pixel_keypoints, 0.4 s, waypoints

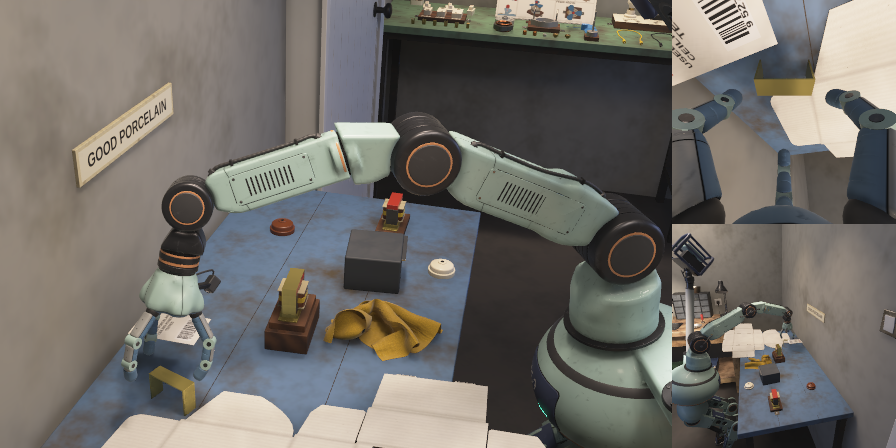R -265 210 1199, -21 96 19, 47 27 -84, 103, tips 0 -60 146, 52 30 147, -51 30 147. Base. Camera 1642, 3 -89 -46

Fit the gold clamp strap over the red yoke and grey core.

R339606505315693503337742508t500504500i497498500m503498500 B500500500
